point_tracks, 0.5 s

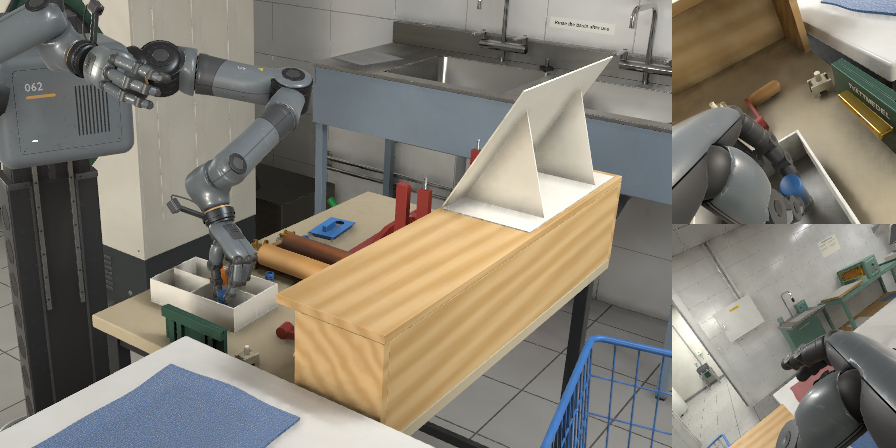R -299 -241 1502, 93 33 14, 5 25 -97, 96, tips 17 -13 122, 29 106 124, 6 107 125, -18 107 121. L -217 133 1738, -18 96 21, -79 -27 55, 5, tips 17 -31 123, 25 -60 124, 6 -45 64, -14 -43 57. Base. Camera 837, 2 -93 -38
0: (88.5, 54.4, 1.486)
1: (162.3, 76.7, 1.558)
2: (152.7, 83.0, 1.446)
3: (0.017, -0.013, 0.122)
4: (0.029, 0.106, 0.124)
5: (0.006, 0.107, 0.125)
6: (-0.018, 0.107, 0.121)
10: (233.6, 232.4, 1.713)
11: (219.3, 289.4, 1.745)
12: (228.6, 293.4, 1.731)
13: (0.017, -0.031, 0.123)
14: (0.025, -0.060, 0.124)
15: (0.006, -0.045, 0.064)
16: (-0.014, -0.043, 0.057)
base: (0.000, 0.000, 0.000)

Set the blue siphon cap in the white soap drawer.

0: (88.5, 54.5, 1.486)
1: (162.4, 76.7, 1.558)
2: (152.8, 83.0, 1.446)
10: (233.9, 238.6, 1.718)
11: (220.6, 295.7, 1.749)
12: (228.0, 298.9, 1.738)
13: (0.022, -0.047, 0.118)
14: (0.024, -0.044, 0.117)
16: (-0.013, -0.043, 0.057)
